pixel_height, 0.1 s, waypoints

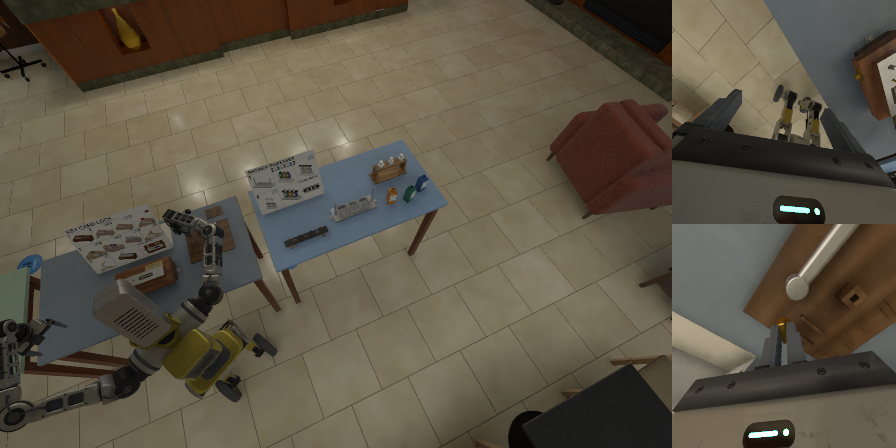R -869 1576 808, 0 100 0, 96 0 -27, 9. L -1167 1307 192, 0 100 0, 44 0 90, 110. Base. Camera 1642, -1 87 48, 100 1 0

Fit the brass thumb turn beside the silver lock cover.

R187233067500500500491 L050338335500501500500 B500500500
